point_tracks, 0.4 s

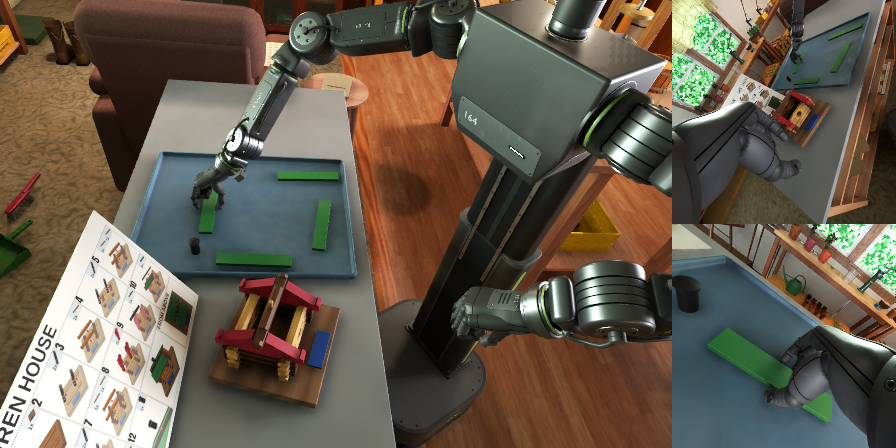R -333 -48 1159, -9 80 59, -99 -1 -14, 27, tips 12 12 105, 13 66 106, 5 36 62, -9 34 56, -19 34 49. L 191 153 626, -13 70 70, 84 45 -29, 17, tips 12 -18 104, 12 -60 105, 6 -36 62, -8 -34 55, -18 -33 50. Base. Camera 861, 11 -68 -72
0: (203.9, 164.1, 1.088)
1: (216.8, 204.6, 1.162)
2: (198.3, 204.3, 1.156)
3: (0.012, 0.012, 0.105)
4: (0.013, 0.066, 0.106)
5: (0.005, 0.036, 0.062)
6: (-0.009, 0.034, 0.056)
7: (-0.019, 0.034, 0.049)
10: (504.8, 279.2, 0.542)
11: (483.0, 338.3, 0.620)
12: (458.4, 324.4, 0.631)
13: (0.012, -0.018, 0.104)
14: (0.012, -0.060, 0.105)
15: (0.006, -0.036, 0.062)
16: (-0.008, -0.034, 0.055)
17: (-0.018, -0.033, 0.050)
base: (0.000, 0.000, 0.000)

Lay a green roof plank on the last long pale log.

0: (203.9, 164.3, 1.088)
1: (214.9, 204.8, 1.162)
2: (200.3, 204.5, 1.157)
3: (0.012, 0.018, 0.105)
4: (0.013, 0.059, 0.106)
7: (-0.018, 0.033, 0.050)
10: (504.6, 279.1, 0.541)
11: (482.8, 338.2, 0.620)
12: (458.3, 324.4, 0.631)
14: (0.012, -0.061, 0.105)
16: (-0.009, -0.034, 0.055)
